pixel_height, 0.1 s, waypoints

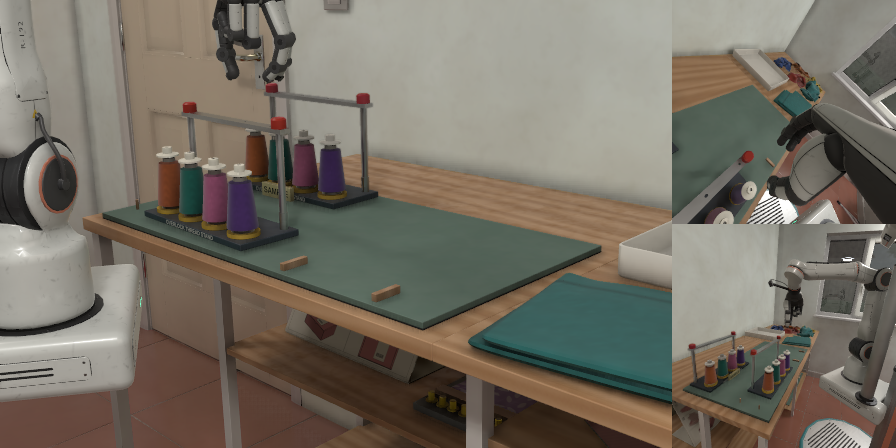R -139 161 1460, 0 100 0, 84 0 -54, 60, tips 21 26 176, 34 107 178, 9 108 178, -14 57 94, -30 55 84. Base. Camera 466, -1 28 96, 100 3 0

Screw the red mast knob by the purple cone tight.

done
